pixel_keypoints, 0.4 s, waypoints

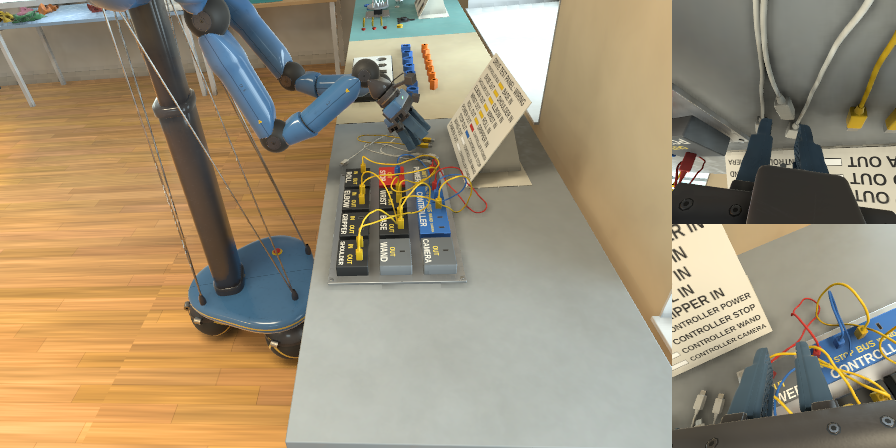R 243 -261 1319, 73 65 20, -32 59 -74, 25. L 259 -267 1585, 52 83 21, 59 -53 62, 25. Base. Camera 807, -9 -80 -60

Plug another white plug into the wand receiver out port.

R555314500 L554336526581371506575378506 B500500500
